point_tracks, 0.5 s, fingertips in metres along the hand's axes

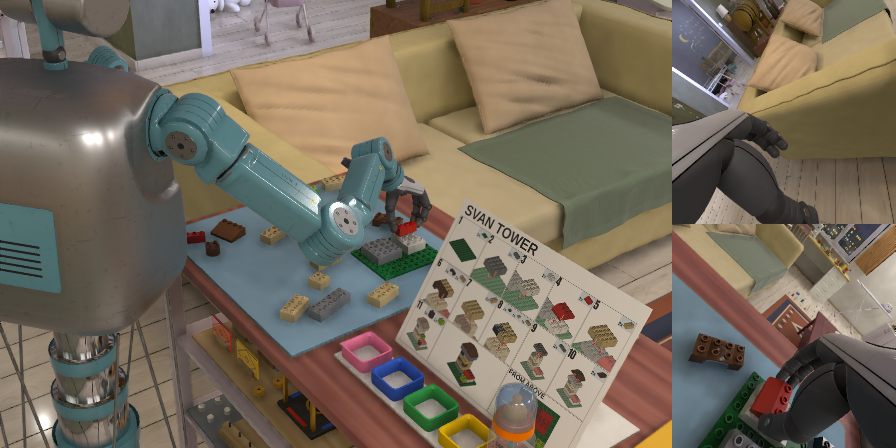R 150 -2 1974, -1 87 50, 83 -28 49, 42, tips 15 19 124, 21 75 125, 4 76 125. L -470 -236 2207, -1 87 50, -27 48 -83, 73, tips 15 -3 124, 21 -91 125, 4 -91 125. Base. Camera 1852, 1 -87 -50
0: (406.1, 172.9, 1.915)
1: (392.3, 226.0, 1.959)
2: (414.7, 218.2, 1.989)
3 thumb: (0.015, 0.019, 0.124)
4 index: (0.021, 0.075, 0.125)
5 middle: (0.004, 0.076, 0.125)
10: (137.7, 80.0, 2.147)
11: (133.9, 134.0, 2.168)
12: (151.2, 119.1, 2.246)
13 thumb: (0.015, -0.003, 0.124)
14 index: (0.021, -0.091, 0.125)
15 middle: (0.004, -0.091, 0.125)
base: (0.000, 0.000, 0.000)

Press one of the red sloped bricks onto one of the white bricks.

0: (405.7, 176.4, 1.919)
1: (394.7, 228.4, 1.967)
2: (411.7, 222.5, 1.990)
3 thumb: (0.017, 0.042, 0.119)
4 index: (0.021, 0.060, 0.122)
5 middle: (0.005, 0.068, 0.123)
13 thumb: (0.015, -0.002, 0.124)
